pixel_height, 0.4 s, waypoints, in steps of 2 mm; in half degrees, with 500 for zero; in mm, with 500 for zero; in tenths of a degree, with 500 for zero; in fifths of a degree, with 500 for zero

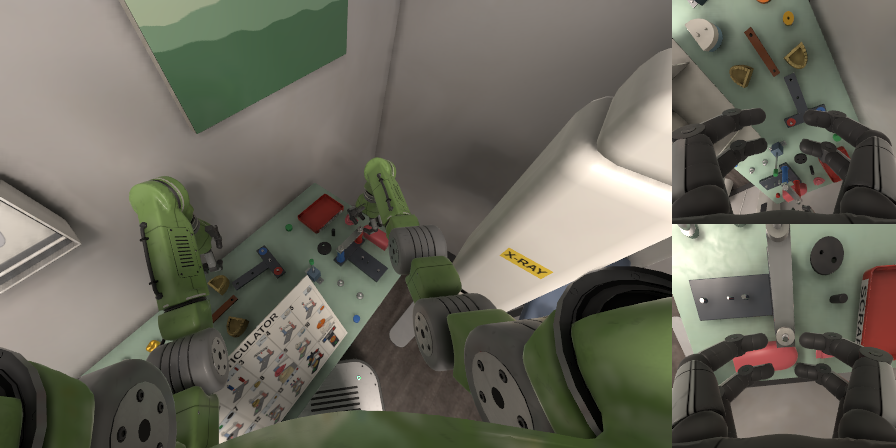R 102 767 513, -12 99 -10, -71 -2 70, 30, tips 19 -23 130, 18 23 130, -18 19 129, -18 -19 129. L -339 618 307, 0 100 0, -27 0 96, 37, tips 18 26 130, 18 -26 131, -18 -26 130, -18 26 130. Base. Head -7 56. Camera 1682, 0 83 56, 100 0 0

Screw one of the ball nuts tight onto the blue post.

R346259457509483493507t500497500i500504500m500507501r500493501 L213257532500500500499t500499499i500501499m500501500r500500500 B500500500
